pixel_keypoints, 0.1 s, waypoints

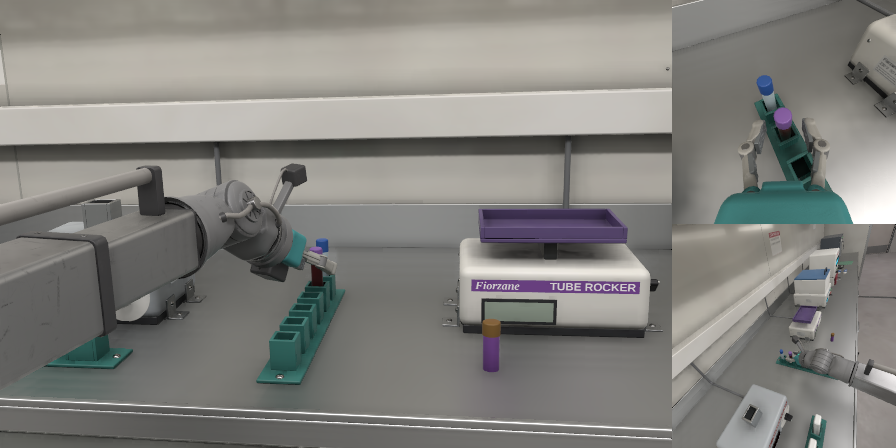R -30 55 972, 50 33 81, 83 9 -55, 40. Camera 1237, -4 -97 -22

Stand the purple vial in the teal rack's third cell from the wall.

R424490494458532495495539495
